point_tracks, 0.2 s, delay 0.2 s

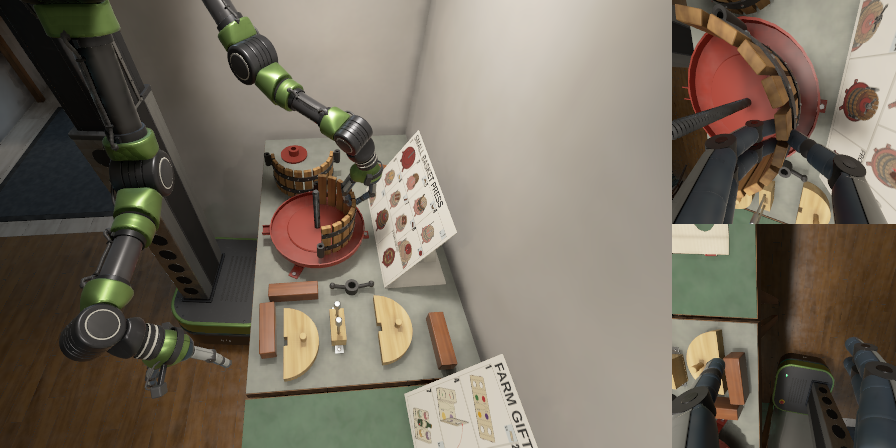R -307 308 734, 6 66 75, -98 20 -10, 126, tips 0 -75 146, 12 74 147, -12 74 147. L 54 -72 1052, -26 63 74, 96 11 24, 6, tips 0 11 144, 12 -12 146, -12 -11 146. Base. Camera 950, 1 -63 -78
0: (164.9, 347.0, 0.645)
1: (223.9, 361.5, 0.742)
2: (153.1, 378.0, 0.727)
3: (0.000, -0.075, 0.146)
4: (0.012, 0.074, 0.147)
5: (-0.012, 0.074, 0.147)
10: (365.9, 169.4, 0.964)
11: (357.0, 199.5, 1.055)
12: (349.0, 198.4, 1.049)
13: (0.000, 0.011, 0.144)
14: (0.012, -0.012, 0.146)
15: (-0.012, -0.011, 0.146)
base: (0.000, 0.000, 0.000)

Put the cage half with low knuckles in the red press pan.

0: (164.8, 346.8, 0.645)
1: (223.9, 361.4, 0.742)
2: (153.1, 377.9, 0.727)
10: (363.5, 170.3, 0.964)
11: (354.2, 200.2, 1.055)
12: (347.9, 199.3, 1.051)
13: (0.000, -0.014, 0.132)
14: (0.012, 0.016, 0.129)
15: (-0.012, 0.017, 0.129)
